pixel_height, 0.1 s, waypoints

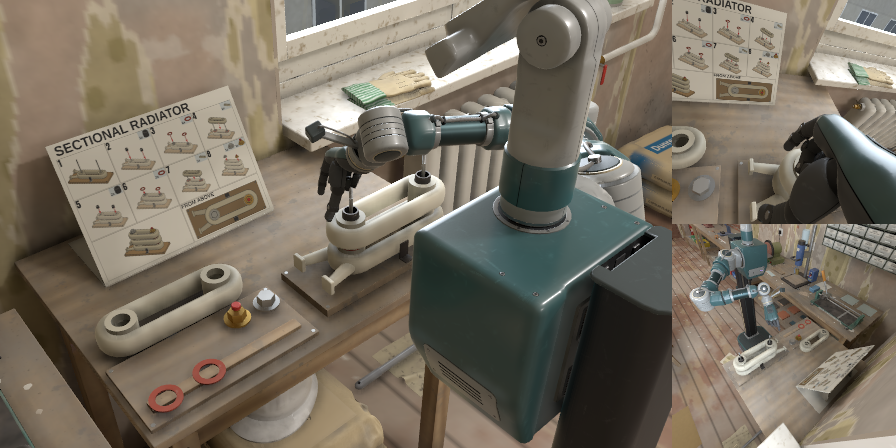R -28 726 1068, -31 95 -7, -18 1 98, 46, tips 15 5 124, 15 89 125, 7 43 74, -10 40 66, -21 39 59. Base. Camera 941, -1 59 81, 100 1 0

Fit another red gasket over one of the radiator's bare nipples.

R289242170500499500501t500500500i500500500m500500500r500500499l500499499 B500500500
